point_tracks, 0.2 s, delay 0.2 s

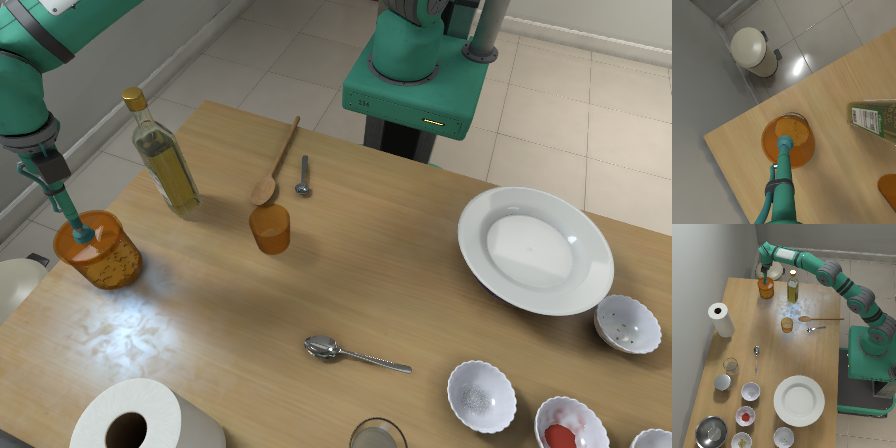R -431 22 676, -14 65 75, 63 -52 57, 0. Camera 698, 2 -56 -83
0: (55.4, 185.4, 0.586)
1: (76.5, 239.2, 0.670)
2: (88.2, 232.8, 0.682)

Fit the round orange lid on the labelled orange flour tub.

0: (56.9, 186.4, 0.588)
1: (65.9, 246.3, 0.661)
2: (100.7, 227.3, 0.696)
